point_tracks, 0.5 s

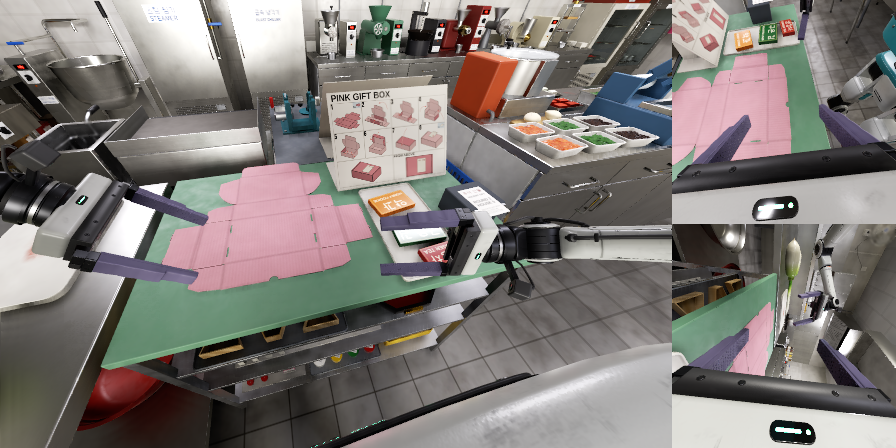R 96 48 423, -99 6 13, -14 -69 -71, 128. L -259 38 410, 68 36 63, 26 69 -68, 128. Base. Head -15 46. Camera 478, 0 -70 -72
0: (453.3, 245.1, 0.407)
1: (385.2, 269.7, 0.475)
2: (386.8, 220.8, 0.371)
10: (106.4, 219.1, 0.334)
11: (185.9, 278.2, 0.360)
12: (199.4, 216.6, 0.460)
base: (0.000, 0.000, 0.000)
head: (-0.269, 0.799)

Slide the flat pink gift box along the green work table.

0: (448.4, 306.6, 0.383)
1: (376.2, 301.6, 0.432)
2: (379.0, 283.6, 0.384)
10: (170.0, 202.6, 0.414)
11: (229.8, 247.9, 0.455)
12: (231.6, 210.8, 0.533)
